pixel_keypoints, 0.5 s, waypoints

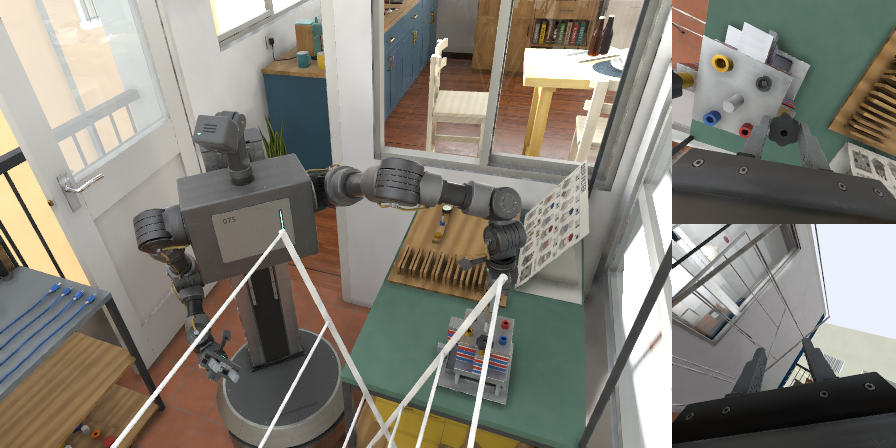R -301 408 1295, 41 -5 -91, -77 -55 -32, 50. L 402 196 1213, 7 80 59, 20 -59 78, 39. Base. Camera 1862, -6 -80 -59

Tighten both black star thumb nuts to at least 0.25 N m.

R382706500 L661560500654597504655628495 B500500500
